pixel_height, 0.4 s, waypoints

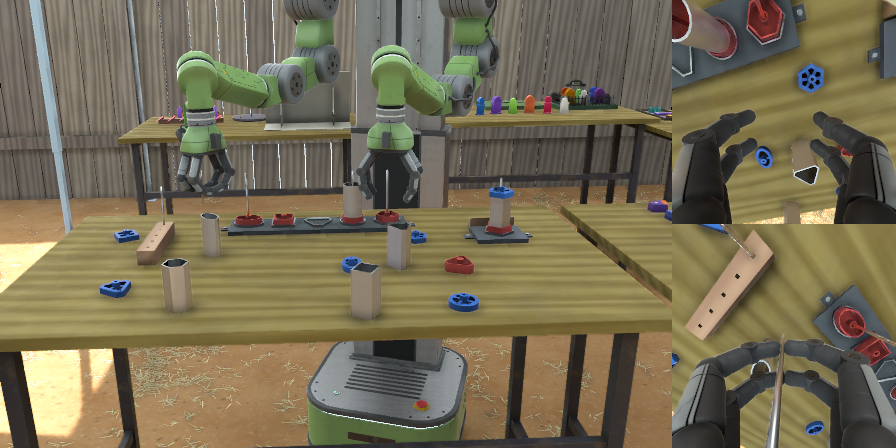R -282 364 1344, 2 100 -2, 66 1 75, 1, tips 18 -9 130, 18 8 131, -18 7 130, -18 -6 131. L 107 357 1312, -1 100 1, 96 1 -28, 64, tips 18 40 147, 18 -40 147, -18 -40 146, -18 40 147. Base. Camera 478, 0 31 95, 100 2 0

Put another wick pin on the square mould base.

R279188107500477499499t500502499i500497498m500497498r500503498 L454230069499508499501t500500500i500500500m500500500r500501500 B500500500
